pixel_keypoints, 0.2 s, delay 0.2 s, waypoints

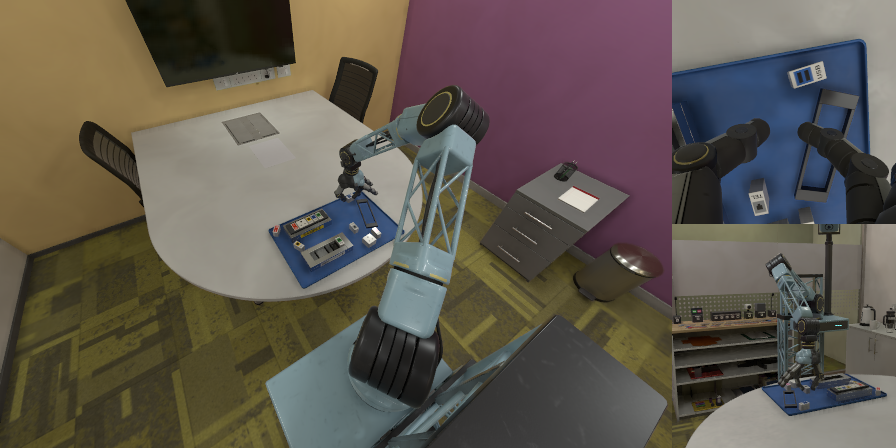R 65 -133 1212, 0 52 85, 94 -28 18, 28, tips 0 -27 176, 30 124 157, 0 25 178, -30 124 157. Camera 1656, 0 -67 -75

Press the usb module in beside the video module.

R516418552510451532519444545t500500500i500500500m500500500r500500500
